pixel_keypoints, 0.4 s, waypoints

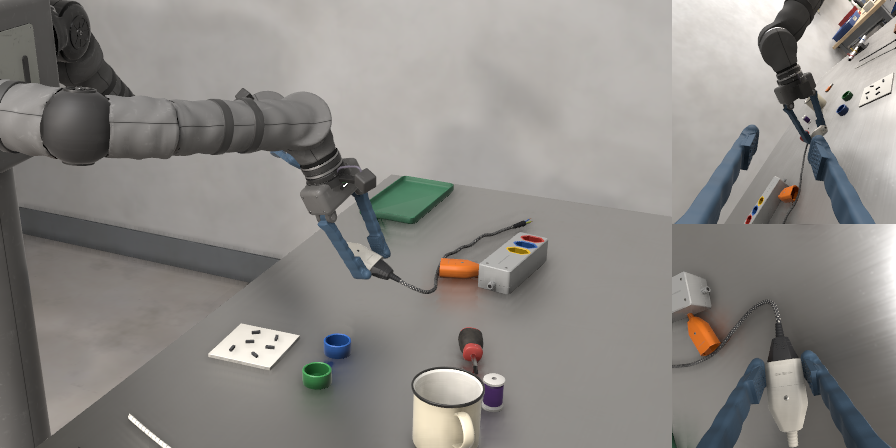R 53 57 1488, 42 82 40, -58 58 -58, 39. L -54 -143 1672, 34 30 -89, -48 87 11, 56. Camera 689, -1 -93 -38

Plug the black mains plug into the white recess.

R509487520551580494532599495 L449357500
